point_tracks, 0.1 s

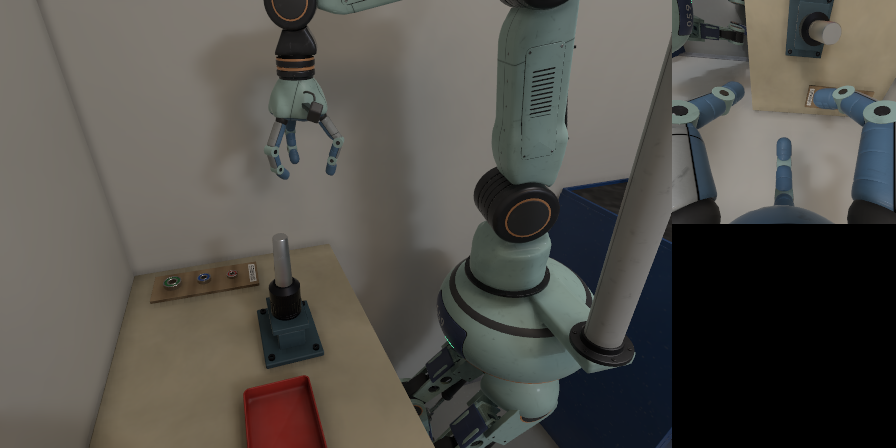R -62 -103 654, 0 86 51, -99 -7 13, 72, tips 0 -51 146, 35 20 142, -35 20 142. Base. Camera 570, 0 -86 -51
0: (296.3, 95.1, 0.592)
1: (325.9, 166.6, 0.648)
2: (275.0, 163.8, 0.660)
3: (0.000, -0.051, 0.146)
4: (0.035, 0.020, 0.142)
5: (-0.035, 0.020, 0.142)
base: (0.000, 0.000, 0.000)

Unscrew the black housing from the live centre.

0: (290.2, 102.2, 0.579)
1: (311.3, 178.7, 0.620)
2: (278.1, 168.2, 0.660)
3: (0.000, -0.040, 0.141)
4: (0.030, 0.017, 0.136)
5: (-0.031, 0.017, 0.136)
